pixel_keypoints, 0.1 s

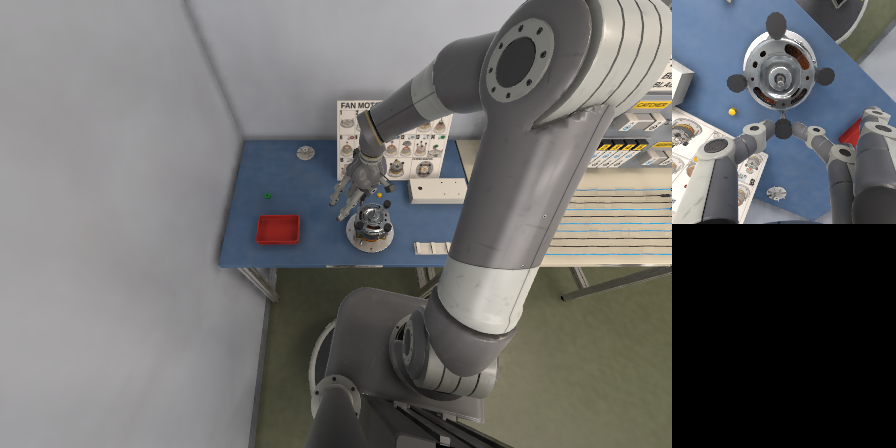R 86 -94 844, -3 47 88, -83 48 -28, 19, tips 0 -23 175, 30 108 170, 0 19 178, -30 95 176. Base. Camera 873, 0 -47 -88

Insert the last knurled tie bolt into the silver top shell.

R529425517528457512521462517t500507498i500500499m500489496r500499500 B500500500
